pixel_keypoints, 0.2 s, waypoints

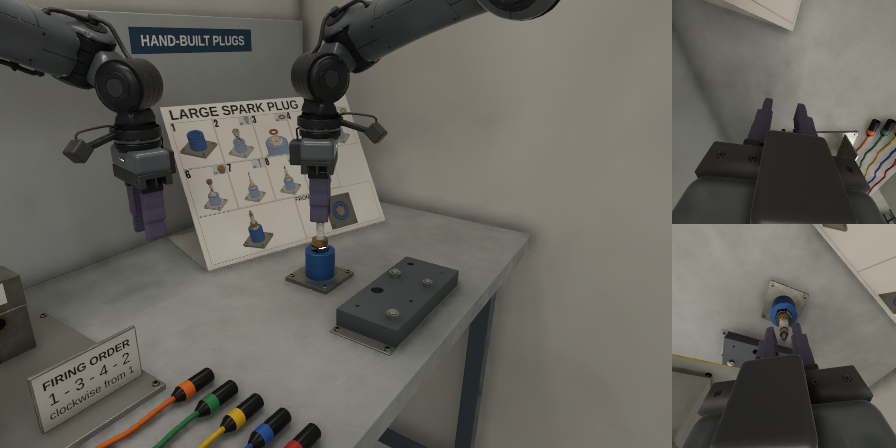R -25 -21 795, -1 93 36, 7 -36 93, 24. L -284 4 748, -1 93 36, 69 27 -68, 33. Base. Camera 387, 1 -93 -36

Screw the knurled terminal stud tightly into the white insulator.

R482371501482485510484477492 L303386500 B500500500
